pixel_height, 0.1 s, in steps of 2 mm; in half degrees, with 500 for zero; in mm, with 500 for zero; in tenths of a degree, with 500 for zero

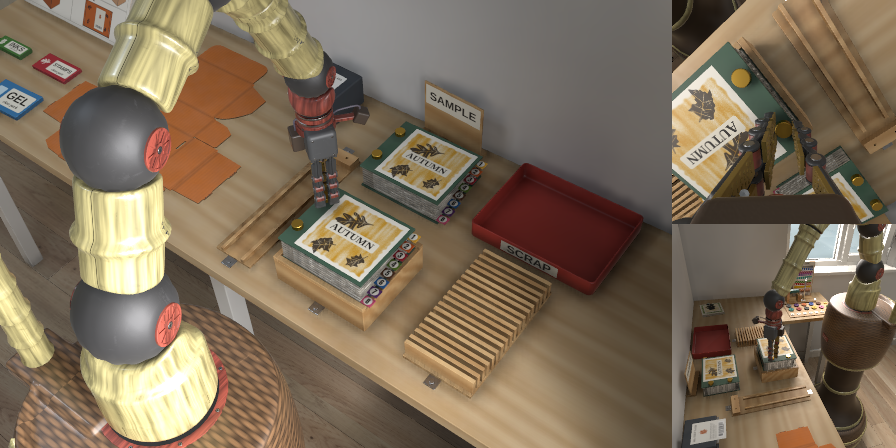R -110 1150 1102, 0 100 0, -27 0 96, 19. Base. Camera 2075, -6 75 66, 100 8 0

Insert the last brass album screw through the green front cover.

R323191461500556500492 B500500500
